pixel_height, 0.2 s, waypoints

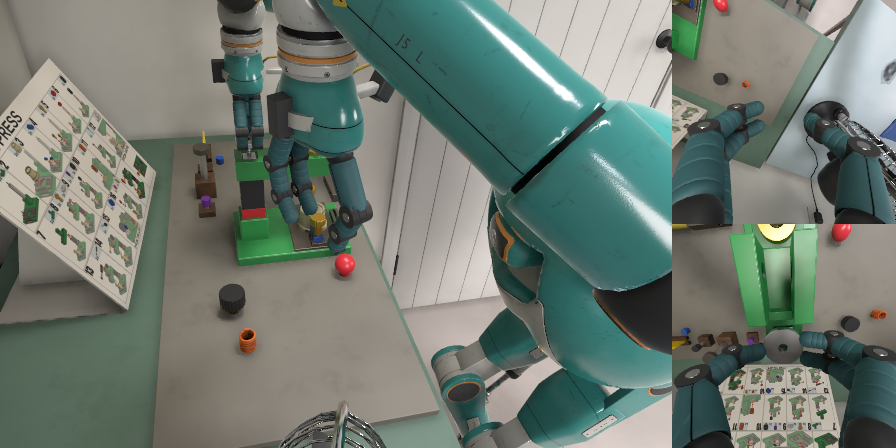R -124 379 712, 0 100 0, 22 0 -98, 33, tips 0 -27 130, 12 23 131, -12 24 130. L -4 275 364, 2 100 2, 60 1 -80, 43, tips 0 31 145, 12 -30 147, -12 -29 146. Base. Camera 599, 3 61 80, 100 -5 0

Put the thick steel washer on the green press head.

R247142216500500501486t500506497i500495499m500496499 L317220324500500500501t500500500i500500500m500500500
